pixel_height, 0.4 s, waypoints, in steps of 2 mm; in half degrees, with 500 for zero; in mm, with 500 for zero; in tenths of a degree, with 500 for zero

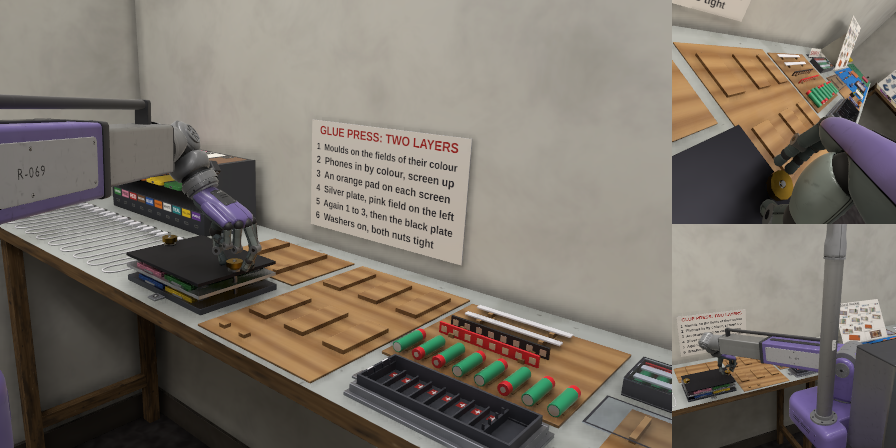R -172 362 1055, -1 100 -1, 91 0 -42, 38, tips 15 21 122, 24 73 123, 7 74 123, -8 31 75, -18 32 68. Base. Camera 1237, 1 27 96, 100 -2 0

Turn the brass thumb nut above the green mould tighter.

R234259438501396500501t500499500i500500500m500500501r499501502l501501502 B500500500
